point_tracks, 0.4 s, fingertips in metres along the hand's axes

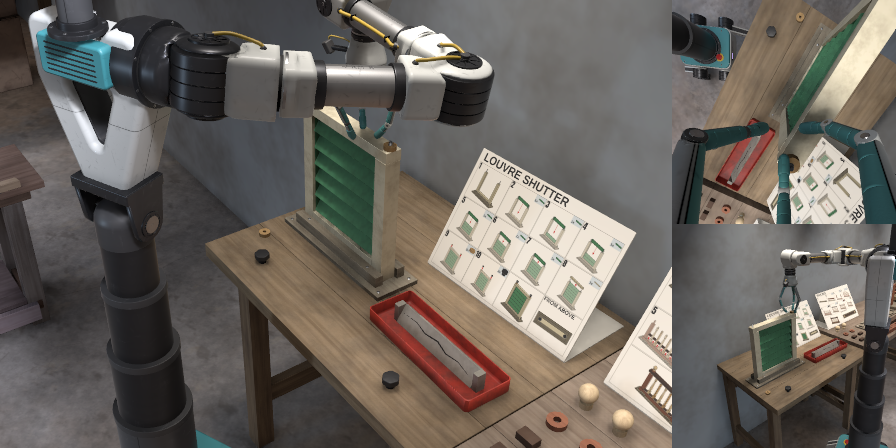R 59 -193 1745, 0 83 56, 82 -32 47, 43, tips 0 -28 199, 24 14 200, -24 14 199. Base. Camera 1206, 0 -83 -56
0: (364.6, 75.6, 1.677)
1: (351.0, 133.5, 1.730)
2: (375.7, 125.3, 1.760)
3 thumb: (0.000, -0.028, 0.199)
4 index: (0.024, 0.014, 0.200)
5 middle: (-0.024, 0.014, 0.199)
base: (0.000, 0.000, 0.000)

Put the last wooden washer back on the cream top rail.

0: (326.5, 103.3, 1.751)
1: (314.4, 157.9, 1.803)
2: (338.7, 149.7, 1.833)
